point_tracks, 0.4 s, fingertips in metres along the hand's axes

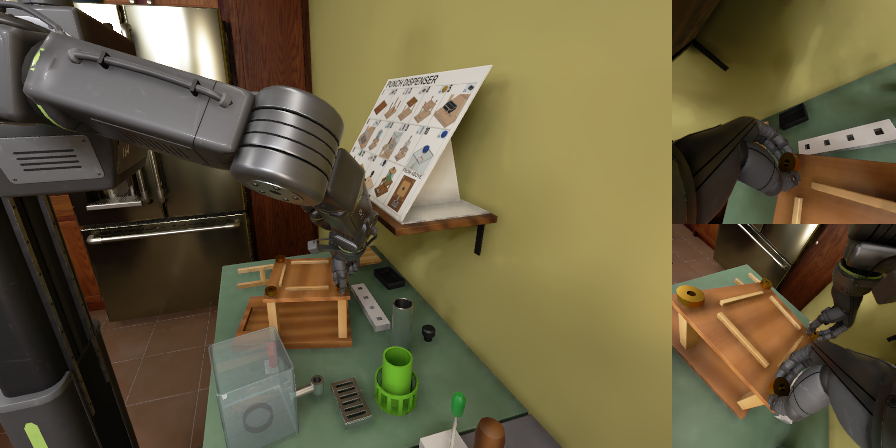R 13 140 738, 3 96 27, -15 -27 95, 19, tips 13 24 104, 20 56 105, 5 57 104, -8 34 54, -18 33 49. L 10 82 885, -4 95 30, -73 18 -66, 20, tips 13 -24 104, 20 -57 105, 5 -57 105, -8 -34 54, -18 -33 48. Base. Camera 549, -2 -93 -36
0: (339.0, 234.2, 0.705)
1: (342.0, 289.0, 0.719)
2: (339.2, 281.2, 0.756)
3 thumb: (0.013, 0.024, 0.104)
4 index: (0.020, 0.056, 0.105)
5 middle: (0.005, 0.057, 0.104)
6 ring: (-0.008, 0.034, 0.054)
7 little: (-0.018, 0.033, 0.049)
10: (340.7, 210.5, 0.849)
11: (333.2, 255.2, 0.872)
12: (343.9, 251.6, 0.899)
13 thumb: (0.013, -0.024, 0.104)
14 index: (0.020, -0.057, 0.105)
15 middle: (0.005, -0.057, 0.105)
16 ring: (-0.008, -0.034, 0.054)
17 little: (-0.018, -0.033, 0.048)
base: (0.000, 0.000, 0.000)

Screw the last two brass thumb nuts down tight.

0: (341.0, 233.9, 0.706)
1: (339.1, 287.0, 0.728)
2: (341.7, 282.5, 0.749)
3 thumb: (0.014, 0.041, 0.099)
4 index: (0.019, 0.048, 0.103)
5 middle: (0.005, 0.049, 0.102)
6 ring: (-0.008, 0.034, 0.051)
7 little: (-0.017, 0.033, 0.046)
10: (342.0, 211.3, 0.843)
11: (334.3, 252.9, 0.886)
12: (343.2, 253.6, 0.886)
13 thumb: (0.014, -0.040, 0.098)
14 index: (0.018, -0.046, 0.102)
15 middle: (0.005, -0.047, 0.102)
16 ring: (-0.008, -0.034, 0.051)
17 little: (-0.017, -0.033, 0.046)
